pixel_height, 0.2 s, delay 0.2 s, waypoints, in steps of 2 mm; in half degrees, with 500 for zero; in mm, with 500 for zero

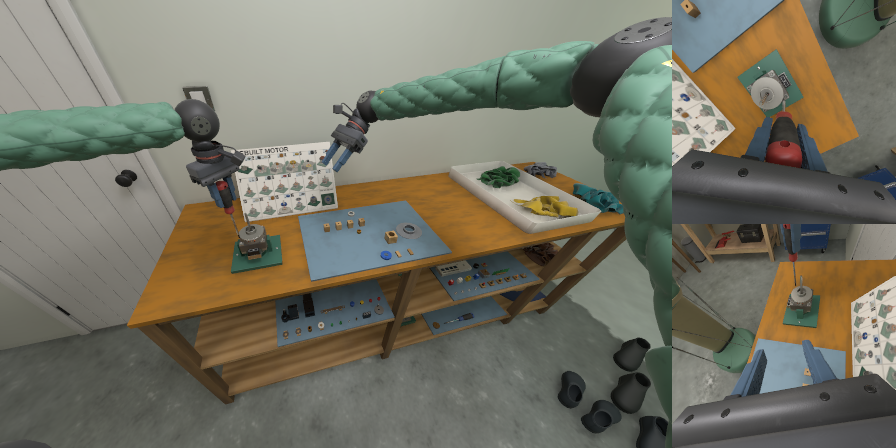R -14 299 671, -58 70 -42, -58 0 81, 50. L -312 347 539, 0 100 1, -51 0 -86, 33. Camera 1461, 0 63 78, 100 0 0

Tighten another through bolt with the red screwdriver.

R330163581500500500500 L226195557500395499486
